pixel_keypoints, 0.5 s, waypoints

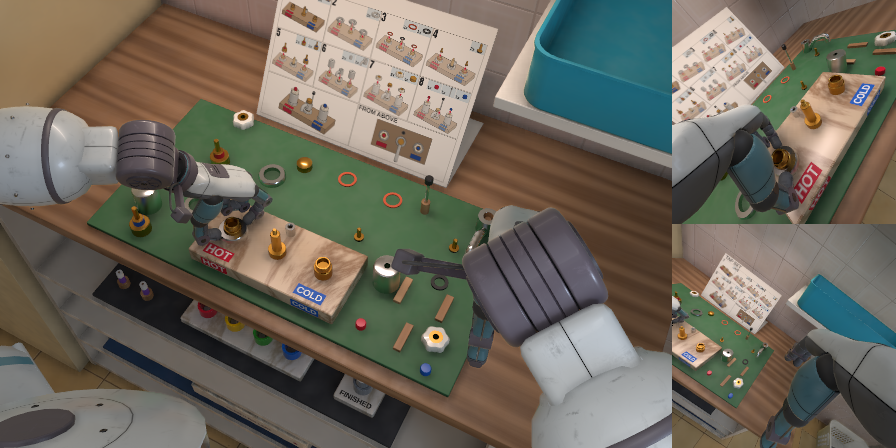R 176 80 783, 1 60 80, 39 -74 54, 119, tips 21 -14 152, 30 130 154, 6 130 155. L -181 9 1240, -5 64 76, -81 42 -41, 27, tips 24 -25 134, 25 -90 135, 9 -56 79. Base. Camera 1043, -1 -60 -80

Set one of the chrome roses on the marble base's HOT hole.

L392437501386515502406500500t500501500i500499500m500500501 B500500500
